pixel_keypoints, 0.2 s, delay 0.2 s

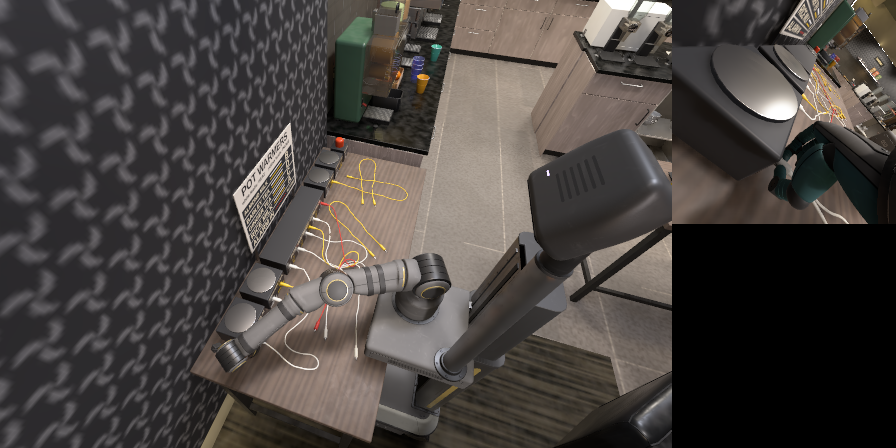R -240 378 990, -4 64 76, 41 -69 60, 1, tips 14 29 90, 15 48 92, 5 38 52. Base. Camera 1850, 3 -65 -76

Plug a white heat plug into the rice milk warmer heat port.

R415650501421674504423670498t503516491i504484489m500500500 B500500500
